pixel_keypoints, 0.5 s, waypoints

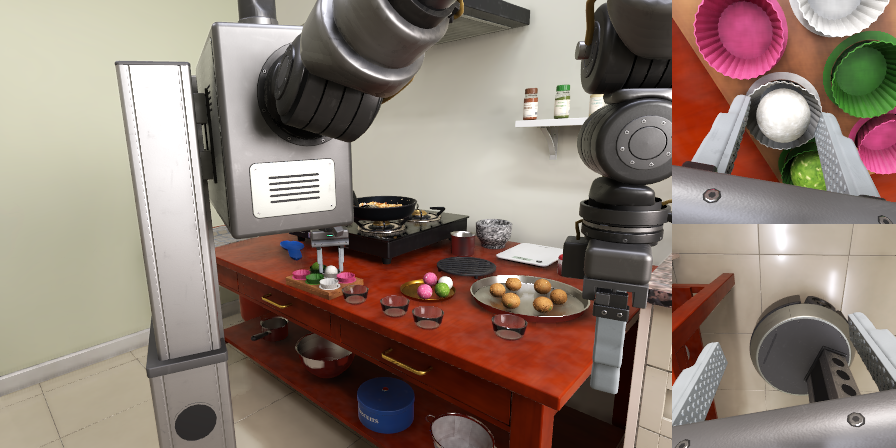R 273 128 423, 5 97 22, -56 21 -80, 92. L -15 133 1280, 4 98 21, -99 6 -9, 50. Base. Camera 451, -4 -98 -21

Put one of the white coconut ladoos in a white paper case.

R781516502 L494492496486552496505549496 B500500500
